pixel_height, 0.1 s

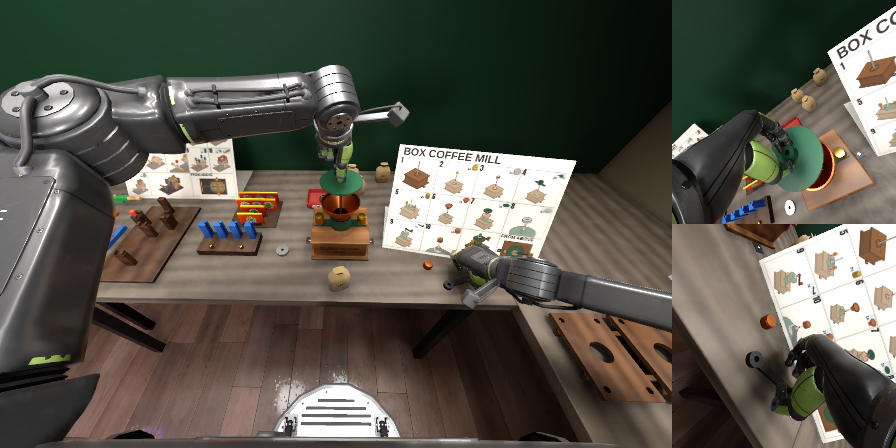R 349 538 312, 30 95 11, -33 0 94, 16, tips 17 25 107, 17 69 108, 6 44 74, -10 40 66, -21 39 60. L 11 305 452, -1 100 0, -1 0 -100, 15, tips 14 -31 124, 24 -62 125, 6 -60 125, -10 -43 56, -22 -42 51. Base. Head 0 47. Camera 556, 0 73 69, 100 0 0

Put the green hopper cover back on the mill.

R465275018500500500499t500500500i500500499m500499500r500500500l500500500 L339174248500500500485t503481494i498512496m500507497r500500500l501501501 B500500500
